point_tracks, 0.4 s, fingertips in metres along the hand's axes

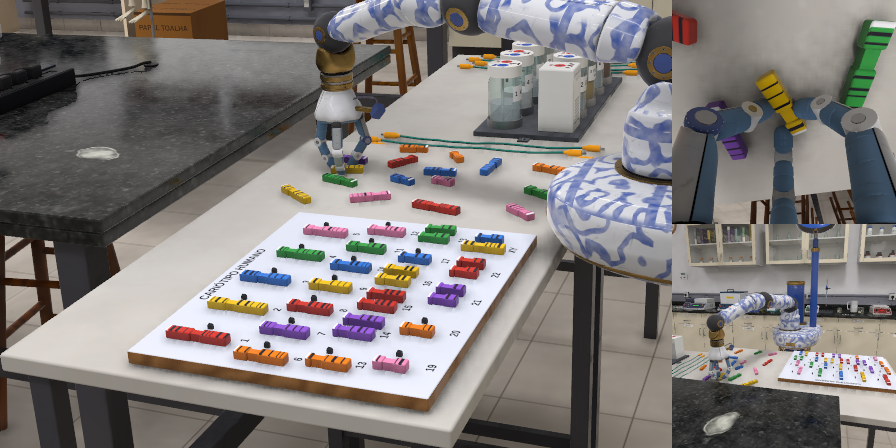R 11 -111 2100, 6 93 36, -92 19 -34, 20, tips 0 -18 146, 16 8 145, -15 8 145. Base. Camera 1506, -5 -93 -35
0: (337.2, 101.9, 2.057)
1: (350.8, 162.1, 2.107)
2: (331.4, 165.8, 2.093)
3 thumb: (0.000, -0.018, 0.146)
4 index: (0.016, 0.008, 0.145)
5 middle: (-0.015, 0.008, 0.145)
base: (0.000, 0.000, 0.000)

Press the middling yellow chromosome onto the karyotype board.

0: (335.9, 87.2, 2.036)
1: (346.0, 149.1, 2.084)
2: (333.5, 151.4, 2.075)
3 thumb: (0.000, -0.017, 0.145)
4 index: (0.013, 0.007, 0.144)
5 middle: (-0.013, 0.008, 0.144)
